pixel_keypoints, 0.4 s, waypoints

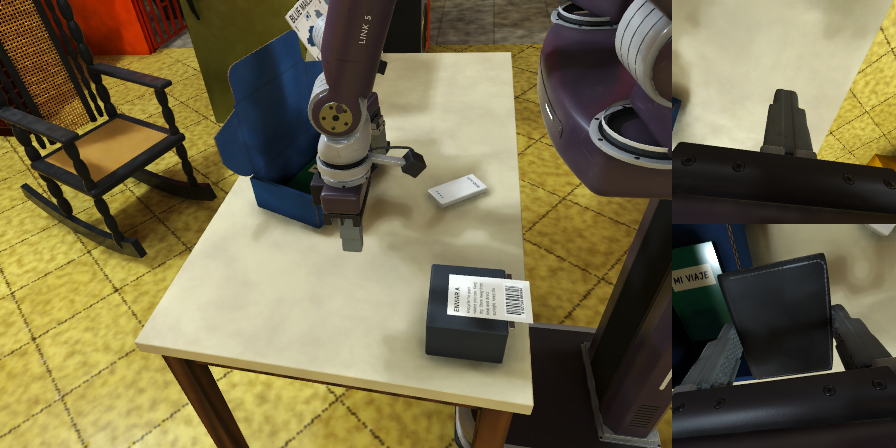R 40 -136 910, 17 68 71, 85 27 -46, 87. L 24 26 707, 10 75 66, -20 66 -72, 0. Base. Camera 634, -11 -75 -66

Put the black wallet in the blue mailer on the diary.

R472293567464366557504380565 L509426500514534498517517502 B500500500
